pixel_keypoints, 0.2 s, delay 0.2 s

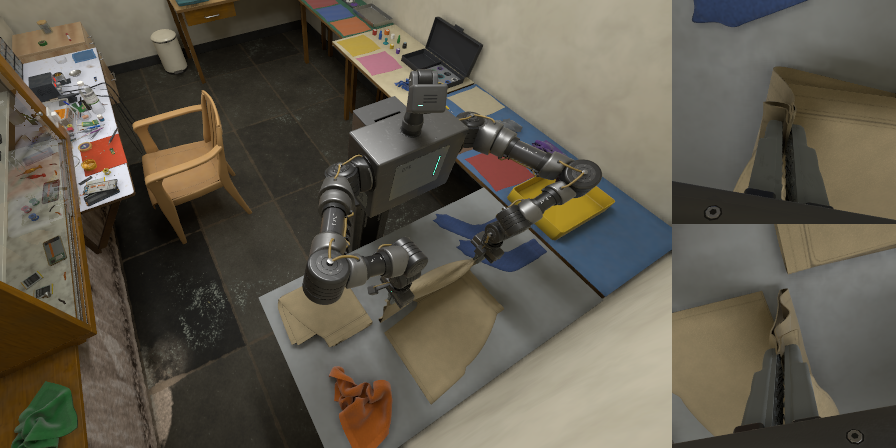R 187 250 1076, -1 56 83, -49 -72 48, 4. L 564 140 1288, -1 56 83, 50 72 -48, 5. Base. Camera 2038, 1 -56 -83

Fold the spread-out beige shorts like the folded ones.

R562592500557616502555611497 L652529500641553502638550498
